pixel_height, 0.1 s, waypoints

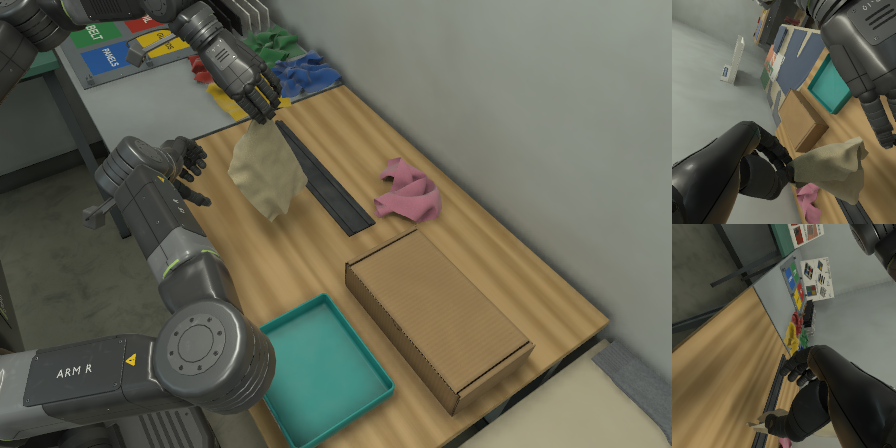R -242 638 637, 45 85 28, -49 -3 87, 55, tips 15 12 124, 21 82 125, 4 82 125, -13 82 122, -28 84 109. L -129 537 714, 39 90 21, -53 3 85, 0, tips 16 -44 122, 20 -58 126, 4 -57 125, -13 -52 122, -28 -53 109. Base. Camera 841, 0 76 65, 100 0 0

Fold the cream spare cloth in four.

R197187200504499493493t500507500i500496500m500498500r500497500l501496500 L258107314499500501500t503476488i499518493m500508496r500499500l500500500 B500500500
